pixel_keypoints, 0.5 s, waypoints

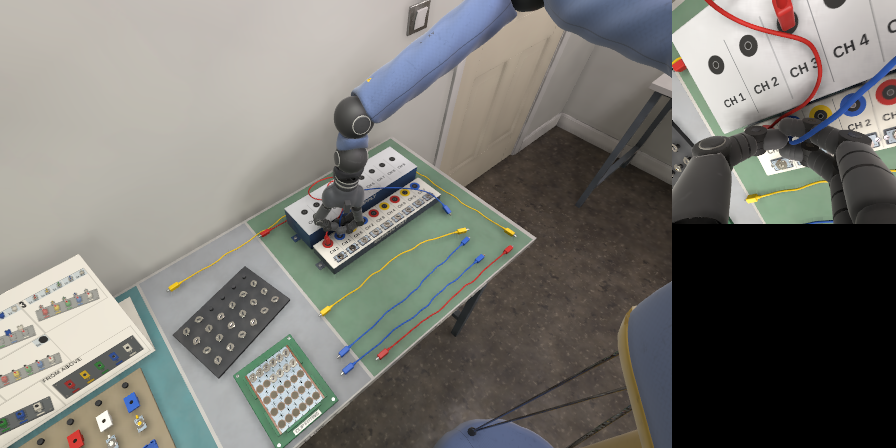R 2 13 1070, -12 64 76, 97 -7 22, 0, tips 0 -7 159, 15 3 160, -15 5 161. Base. Camera 921, -4 -61 -79

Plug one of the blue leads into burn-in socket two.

R507470516495512514505511515t500518486i500483488m500481488 B500500500
